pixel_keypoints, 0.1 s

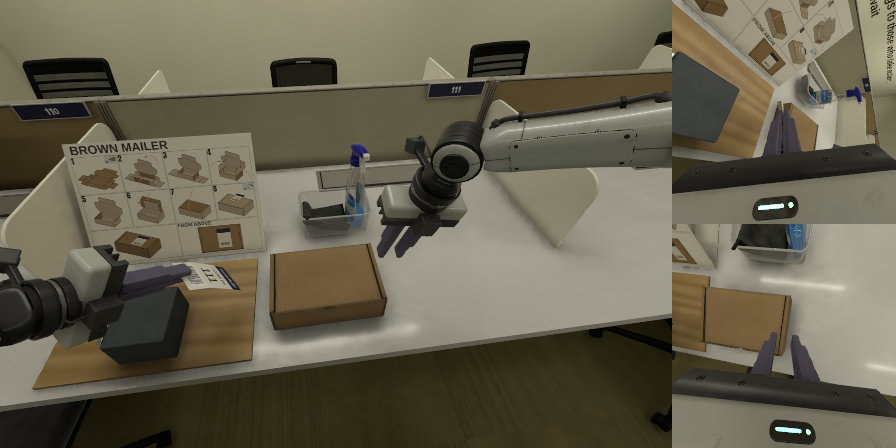R 108 51 598, -20 56 81, 98 3 22, 27. L -272 86 530, 40 -7 92, 46 -85 -26, 0. Base. Camera 1366, 0 -71 -70

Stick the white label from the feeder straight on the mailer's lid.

L290600502359564507356575504
